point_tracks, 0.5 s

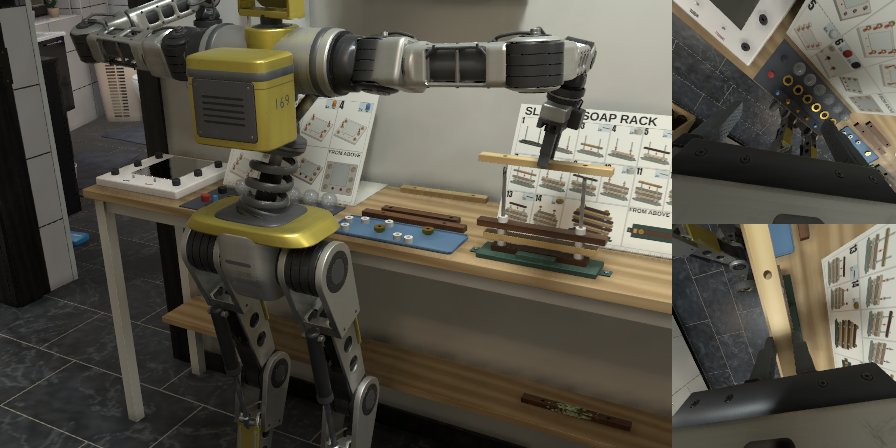R 414 -128 1526, -14 88 45, 51 -33 79, 23. L -305 -352 1924, 3 93 36, 100 -2 -3, 110. Base. Camera 670, -4 -93 -36
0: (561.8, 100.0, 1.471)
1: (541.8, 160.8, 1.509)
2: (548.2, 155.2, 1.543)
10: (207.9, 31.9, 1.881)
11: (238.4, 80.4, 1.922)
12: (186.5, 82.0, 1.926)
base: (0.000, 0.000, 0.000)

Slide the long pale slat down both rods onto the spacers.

0: (561.7, 107.4, 1.478)
1: (542.8, 167.1, 1.520)
2: (547.6, 162.7, 1.545)
10: (207.9, 31.9, 1.881)
11: (238.4, 80.4, 1.922)
12: (186.4, 82.0, 1.926)
